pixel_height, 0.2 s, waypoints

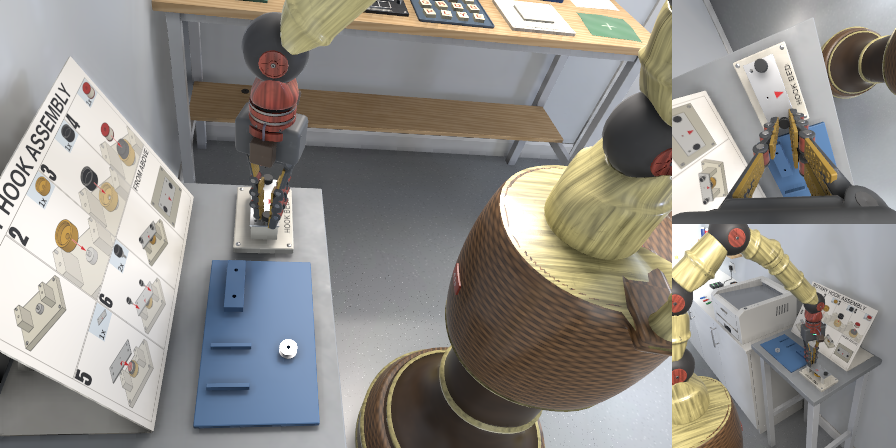R -32 582 584, 0 100 0, 97 0 -23, 16. Camera 658, 10 71 69, 99 -13 0

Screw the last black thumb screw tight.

R266208077500557500497
